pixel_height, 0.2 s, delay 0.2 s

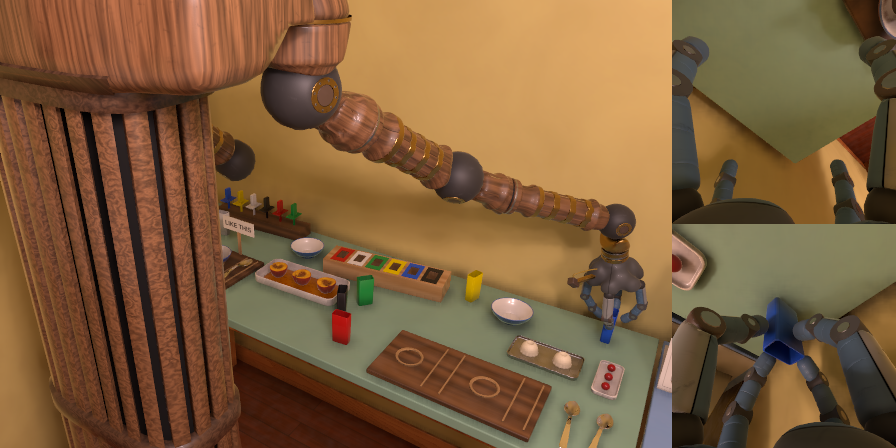R 717 819 1192, 23 97 9, 53 -20 83, 55, tips 0 -37 179, 28 0 179, 0 38 179, -28 0 179. L -551 746 1693, 0 100 0, 86 0 -51, 195, tips 0 110 179, 110 0 179, 0 -110 179, -110 0 179. Base. Camera 898, 0 43 90, 100 -1 0

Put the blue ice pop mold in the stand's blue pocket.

R612313079500500500484t500509500i491500500m500492500r509500500 L166204152500500500500 B500500500
